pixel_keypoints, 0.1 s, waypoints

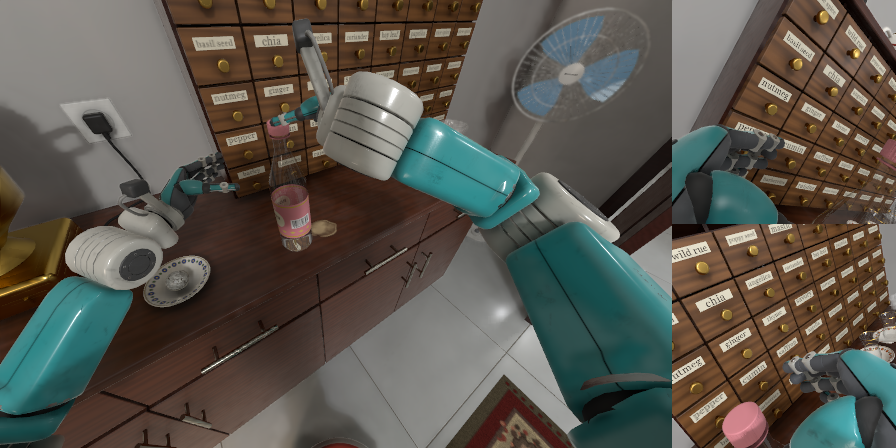R -52 -146 294, -82 -15 55, 52 -58 63, 63, tips 10 -8 81, 14 70 82, 3 69 83, -8 70 80, -19 68 68. L -166 -79 336, 82 -39 41, 56 68 -47, 63, tips 10 8 81, 13 -70 82, 2 -70 82, -8 -70 81, -18 -69 67. Camera 376, 0 -73 -68

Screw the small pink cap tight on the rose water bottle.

done
